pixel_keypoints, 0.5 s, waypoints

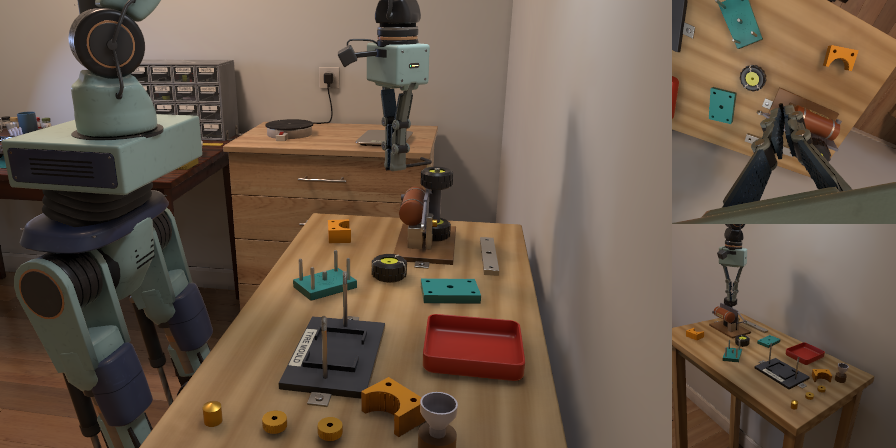R 98 -109 1025, 1 94 34, -46 -29 84, 4. Base. Camera 430, -1 -94 -34

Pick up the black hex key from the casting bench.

R578284561579389561574386557 B500500500
